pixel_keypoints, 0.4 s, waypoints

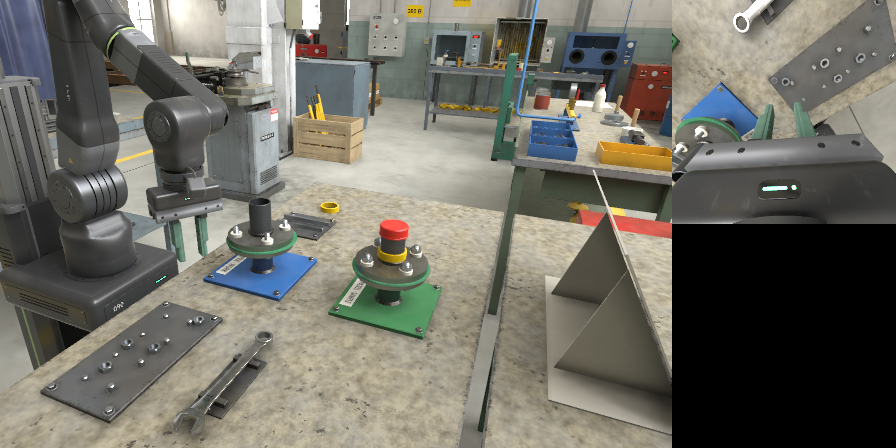R -253 47 793, -2 91 40, -81 22 -54, 28. Base. Camera 523, 3 -92 -40

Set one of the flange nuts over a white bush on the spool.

R280512403309612398277614421 B500500500
